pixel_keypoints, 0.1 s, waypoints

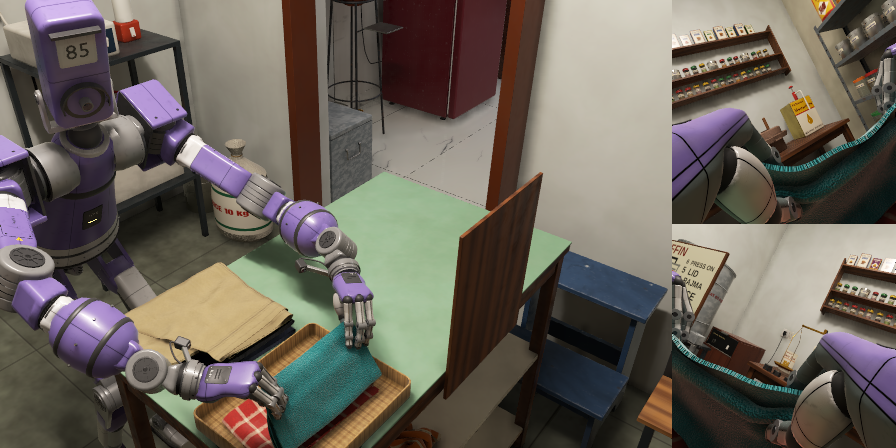R -97 302 1107, 69 59 42, 71 -46 -53, 3, tips 16 31 124, 22 50 126, 3 48 126, -13 48 122. L 30 223 1230, 7 98 -16, -28 18 94, 3, tips 14 -30 124, 22 -49 125, 4 -49 127, -12 -47 122. Base. Camera 1766, -2 -84 -54

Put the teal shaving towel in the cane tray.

R385707512433762510440757512t504533486i497476488m502489493r500500500 L504580510508673507511673512t505463484i497522489m501513493r500500500 B500500500
